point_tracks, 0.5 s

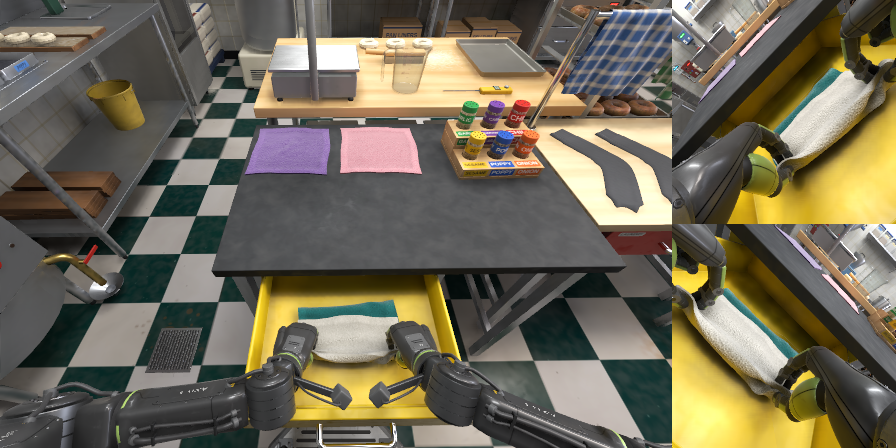R 135 282 627, 1 61 80, -18 -78 60, 7, tips 16 38 124, 24 61 125, 7 59 125, -10 43 56, -22 42 51. L -64 285 629, -1 59 80, -17 79 -59, 6, tips 17 -41 122, 24 -63 125, 7 -62 125, -10 -43 56, -22 -42 51. Base. Head 0 50. Camera 1409, 0 -64 -77
0: (406.8, 335.2, 0.532)
1: (398.2, 357.7, 0.619)
2: (394.3, 344.7, 0.635)
3: (0.016, 0.038, 0.124)
4: (0.024, 0.061, 0.125)
5: (0.007, 0.059, 0.125)
6: (-0.010, 0.043, 0.056)
7: (-0.022, 0.042, 0.051)
10: (301.6, 337.1, 0.532)
11: (304.8, 358.2, 0.621)
12: (307.4, 345.7, 0.636)
13: (0.017, -0.041, 0.122)
14: (0.024, -0.063, 0.125)
15: (0.007, -0.062, 0.125)
16: (-0.010, -0.043, 0.056)
17: (-0.022, -0.042, 0.051)
base: (0.000, 0.000, 0.000)
head: (0.000, 0.871)

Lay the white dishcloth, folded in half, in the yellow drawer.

0: (407.2, 345.9, 0.531)
1: (398.0, 365.2, 0.620)
2: (395.2, 355.4, 0.632)
3: (0.016, 0.046, 0.121)
4: (0.023, 0.057, 0.124)
5: (0.006, 0.057, 0.124)
6: (-0.010, 0.042, 0.056)
7: (-0.021, 0.042, 0.051)
10: (301.6, 347.3, 0.532)
11: (305.1, 365.5, 0.623)
12: (307.1, 355.7, 0.635)
13: (0.016, -0.045, 0.121)
14: (0.023, -0.059, 0.124)
15: (0.006, -0.058, 0.123)
